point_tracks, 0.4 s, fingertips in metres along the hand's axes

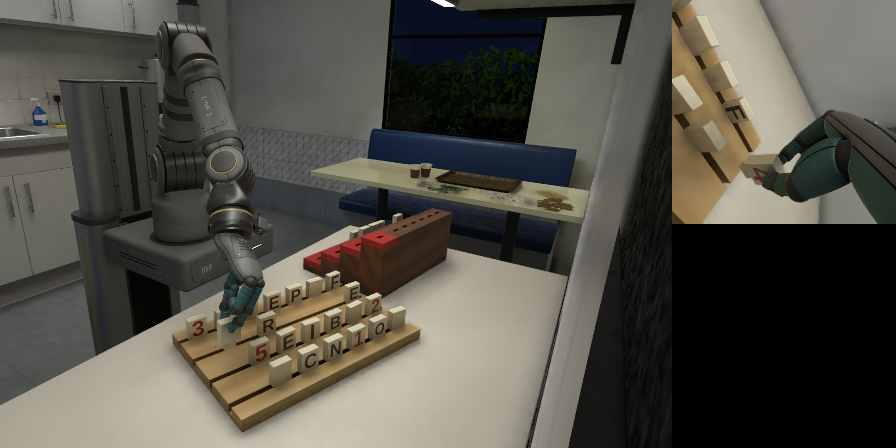R -145 131 583, -34 94 4, 64 26 -72, 2, tips 13 29 105, 13 50 105, 6 37 55. Base. Camera 1274, 4 -95 -32
0: (257.9, 236.7, 0.578)
1: (224.7, 316.3, 0.591)
2: (232.3, 323.2, 0.575)
3 thumb: (0.013, 0.029, 0.105)
4 index: (0.013, 0.050, 0.105)
5 middle: (0.006, 0.037, 0.055)
base: (0.000, 0.000, 0.000)

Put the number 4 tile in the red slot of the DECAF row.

0: (292.4, 191.9, 0.617)
1: (261.1, 268.0, 0.628)
2: (268.7, 272.6, 0.614)
3 thumb: (0.013, 0.031, 0.104)
4 index: (0.013, 0.048, 0.104)
5 middle: (0.005, 0.037, 0.058)
